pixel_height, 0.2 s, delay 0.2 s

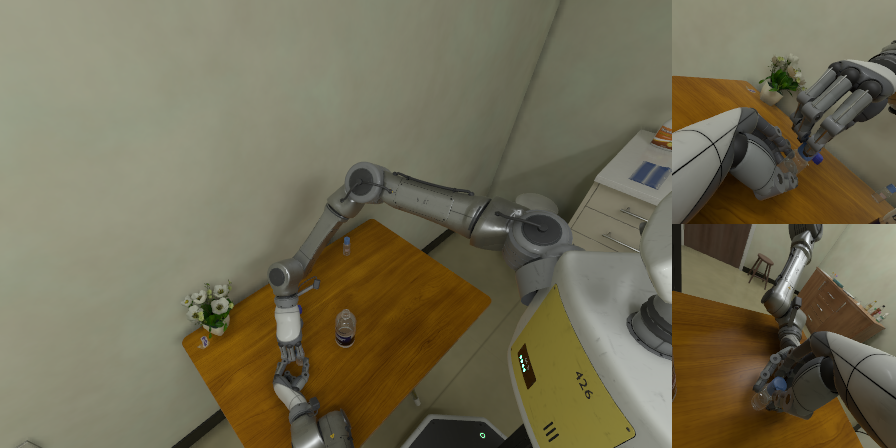R -113 931 485, 3 100 -2, 6 -2 -100, 11, tips 17 38 133, 27 69 135, 6 62 133, -11 62 131. L -114 984 477, 26 25 93, 96 0 -27, 21, tips 15 -29 135, 26 -65 137, 7 -66 136, -12 -47 60. Camera 1017, 0 67 74, 100 0 0

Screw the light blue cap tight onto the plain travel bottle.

R298349076500551500490t503528488i496483494m500495498r500501500 L297359031500500500485t505461485i496520492m499520491r500501500
